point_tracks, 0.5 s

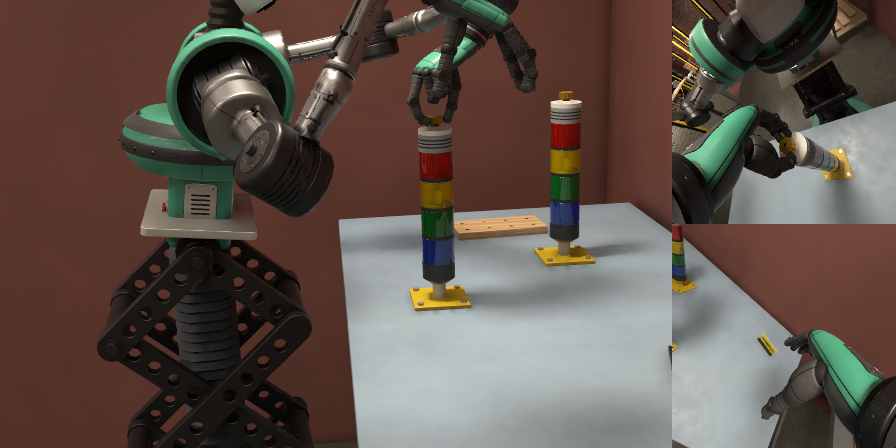R 194 -187 1204, 5 96 27, 99 -9 12, 96, tips 15 -12 123, 21 106 124, 4 106 125, -13 107 122, -28 104 102. L 172 -185 1536, 5 96 26, 96 -12 27, 27, tips 15 -27 124, 24 -69 126, 6 -68 126, -10 -43 56, -22 -41 51. Base. Camera 580, -6 -96 -27
0: (478.7, -7.8, 1.171)
1: (437.5, 87.2, 1.197)
2: (521.3, 81.1, 1.211)
3: (0.015, -0.012, 0.123)
4: (0.021, 0.106, 0.124)
5: (0.004, 0.106, 0.125)
6: (-0.013, 0.107, 0.122)
7: (-0.028, 0.104, 0.102)
10: (433.9, 44.2, 1.504)
11: (447.7, 114.1, 1.542)
12: (422.6, 116.5, 1.529)
13: (0.015, -0.027, 0.124)
14: (0.024, -0.069, 0.126)
15: (0.006, -0.068, 0.126)
16: (-0.010, -0.043, 0.056)
17: (-0.022, -0.041, 0.051)
base: (0.000, 0.000, 0.000)

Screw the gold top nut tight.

0: (478.6, -7.9, 1.171)
1: (437.5, 87.2, 1.197)
2: (521.2, 81.0, 1.211)
10: (433.5, 44.3, 1.505)
11: (441.1, 112.9, 1.560)
12: (429.0, 117.8, 1.515)
13: (0.015, -0.023, 0.124)
14: (0.023, -0.071, 0.125)
15: (0.006, -0.070, 0.126)
16: (-0.010, -0.040, 0.066)
17: (-0.022, -0.040, 0.058)
